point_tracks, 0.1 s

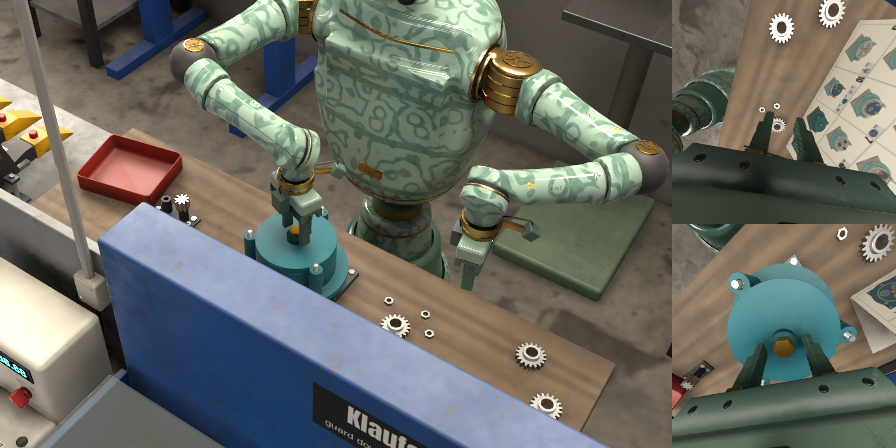R -78 12 1738, -3 70 71, 56 60 -57, 50. L 241 93 1592, -2 70 71, -40 64 -65, 29. Base. Camera 1404, 3 -71 -71
0: (294.8, 183.9, 1.653)
1: (285.5, 218.4, 1.758)
2: (304.6, 239.9, 1.718)
10: (479.1, 228.3, 1.507)
11: (465.6, 284.6, 1.576)
12: (473.9, 266.0, 1.608)
base: (0.000, 0.000, 0.000)

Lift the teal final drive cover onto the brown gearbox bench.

0: (294.3, 188.3, 1.661)
1: (285.1, 222.4, 1.766)
2: (304.1, 244.0, 1.726)
10: (479.1, 228.3, 1.507)
11: (465.6, 284.6, 1.576)
12: (473.9, 265.9, 1.608)
